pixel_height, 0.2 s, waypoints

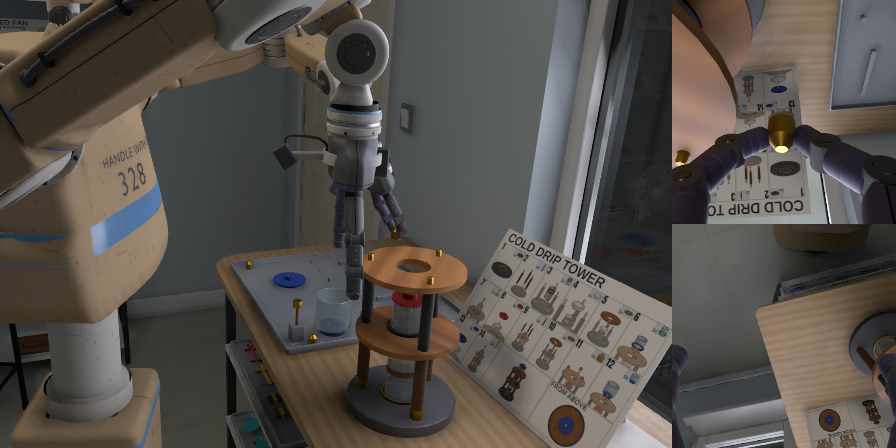R 25 277 678, 0 100 0, -10 0 100, 126, tips 0 -74 146, 0 74 147. L 131 388 1113, 40 91 14, -33 0 94, 13, tips 0 13 145, 0 -16 145. Base. Camera 687, 2 33 95, 100 -5 0

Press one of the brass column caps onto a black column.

R345258410500500500500i500500500 L416223322500519500487t500476486i500536478
